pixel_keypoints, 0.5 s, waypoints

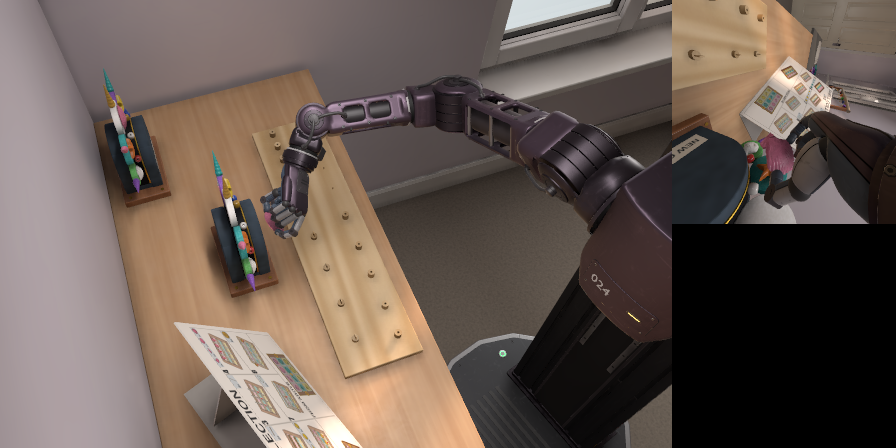R -123 -1 1231, -74 59 31, 43 78 -45, 25, tips 13 14 91, 14 66 92, 5 37 56, -8 35 50, -18 34 45. Base. Camera 1215, 0 -54 -84

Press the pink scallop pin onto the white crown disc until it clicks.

R474430531413460500417480506t500503500i501495499m500500501r500500500l500500500 B500500500
